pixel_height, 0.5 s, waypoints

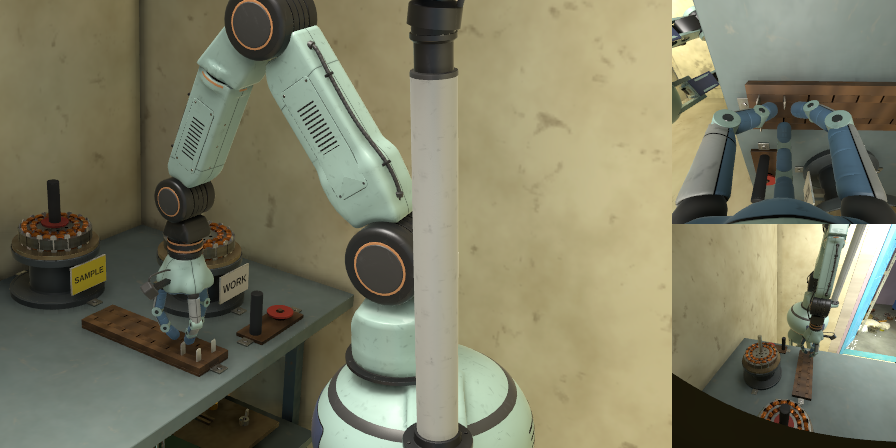R -208 746 1343, 1 100 1, -49 0 87, 19, tips 0 -17 146, 15 9 147, -15 9 146. Base. Camera 806, 3 37 93, 100 -7 0

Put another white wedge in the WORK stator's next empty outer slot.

R184342038499501501499t500500500i500500500m500499500
